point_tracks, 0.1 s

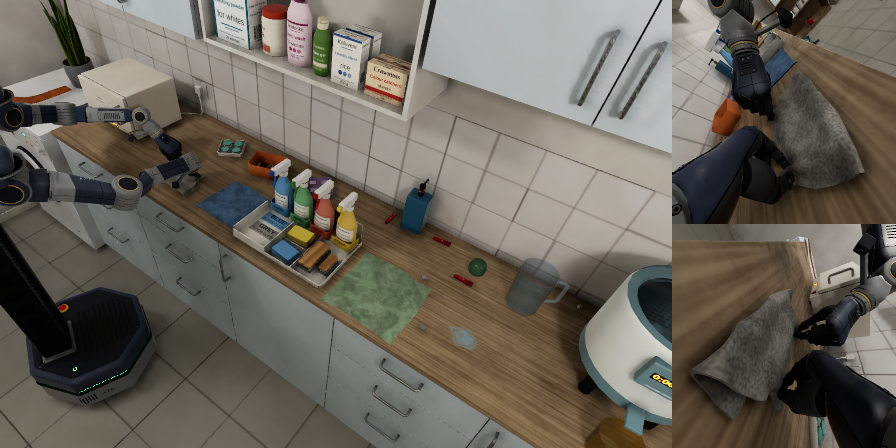R -597 -208 1852, 27 32 91, -77 -48 41, 0, tips 15 53 122, 16 63 124, 6 45 63, -10 43 56, -22 42 51. L -726 -274 1904, 2 63 78, -86 -38 33, 0, tips 16 -40 123, 16 -56 124, 6 -45 63, -10 -43 56, -22 -42 51. Base. Camera 1197, 7 -71 -70
0: (181.7, 162.8, 1.744)
1: (199.7, 176.3, 1.848)
2: (196.7, 174.3, 1.856)
3: (0.015, 0.053, 0.122)
4: (0.016, 0.063, 0.124)
5: (0.006, 0.045, 0.063)
6: (-0.010, 0.043, 0.056)
7: (-0.022, 0.042, 0.051)
10: (164.4, 141.2, 1.810)
11: (171.6, 161.3, 1.907)
12: (174.9, 162.8, 1.901)
13: (0.016, -0.040, 0.123)
14: (0.016, -0.056, 0.124)
15: (0.006, -0.045, 0.063)
16: (-0.010, -0.043, 0.056)
17: (-0.022, -0.042, 0.051)
base: (0.000, 0.000, 0.000)

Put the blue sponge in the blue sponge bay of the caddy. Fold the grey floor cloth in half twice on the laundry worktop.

0: (183.4, 162.6, 1.737)
1: (201.4, 176.3, 1.841)
2: (198.4, 174.3, 1.849)
3: (0.017, 0.058, 0.120)
4: (0.017, 0.056, 0.122)
5: (0.006, 0.044, 0.063)
7: (-0.021, 0.041, 0.051)
10: (164.7, 141.6, 1.812)
11: (171.8, 161.6, 1.908)
12: (175.1, 163.1, 1.902)
13: (0.016, -0.047, 0.120)
14: (0.017, -0.048, 0.121)
15: (0.006, -0.044, 0.063)
16: (-0.011, -0.042, 0.056)
17: (-0.021, -0.041, 0.052)
